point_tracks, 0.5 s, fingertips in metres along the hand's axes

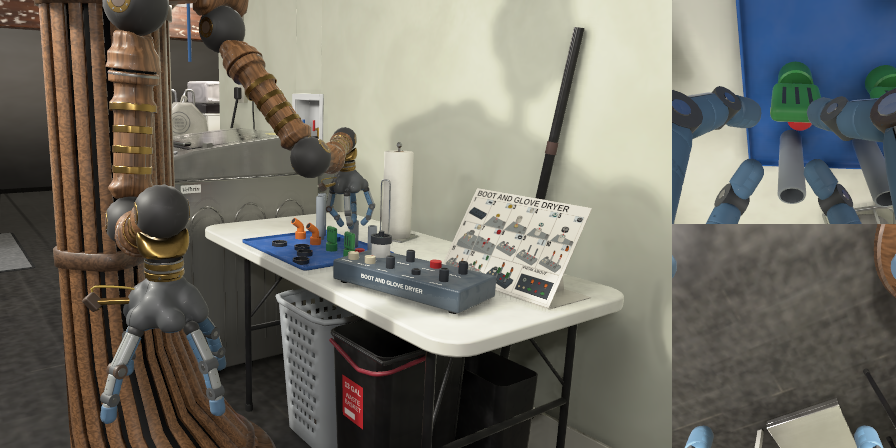R -268 257 974, -2 98 20, 58 -16 80, 195, tips 0 -110 179, 109 0 179, 0 109 179, -109 0 179. L 56 -10 2087, 10 96 27, -98 5 17, 56, tips 0 38 179, 37 0 179, 0 -38 179, -38 0 179. Base. Camera 547, 2 -98 -20
0: (165.2, 312.3, 0.949)
1: (109.5, 410.3, 0.888)
2: (217.5, 360.5, 1.060)
3 thumb: (0.000, -0.110, 0.179)
4 index: (0.109, 0.000, 0.179)
5 middle: (0.000, 0.109, 0.179)
6 ring: (-0.109, 0.000, 0.179)
10: (347.9, 186.2, 2.054)
11: (340.2, 220.7, 2.093)
12: (362.1, 219.6, 2.080)
13 thumb: (0.000, 0.038, 0.179)
14 index: (0.037, 0.000, 0.179)
15 middle: (0.000, -0.038, 0.179)
16 ring: (-0.038, 0.000, 0.179)
base: (0.000, 0.000, 0.000)

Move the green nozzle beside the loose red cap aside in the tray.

0: (165.3, 312.5, 0.949)
1: (109.6, 410.5, 0.888)
2: (217.5, 360.6, 1.060)
10: (345.3, 190.1, 2.067)
11: (338.0, 224.2, 2.108)
12: (359.5, 223.2, 2.092)
13 thumb: (0.000, 0.037, 0.179)
14 index: (0.038, 0.000, 0.179)
15 middle: (0.000, -0.037, 0.179)
